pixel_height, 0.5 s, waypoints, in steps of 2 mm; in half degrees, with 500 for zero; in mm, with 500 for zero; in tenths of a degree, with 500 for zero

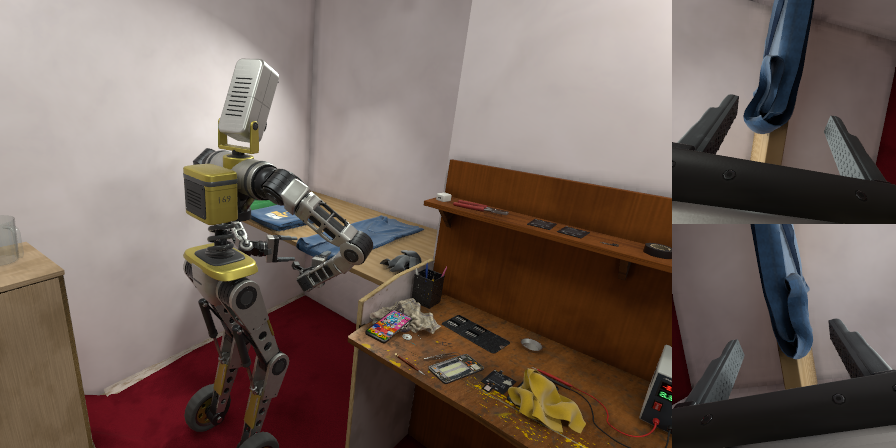R 5 671 1472, 33 9 94, 3 -100 8, 85. L -148 673 1618, 93 9 36, -9 100 -3, 86. Base. Camera 1492, 2 32 95, 100 -6 0

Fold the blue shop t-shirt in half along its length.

R329258414500500500497 L300245413500500500496 B499500500
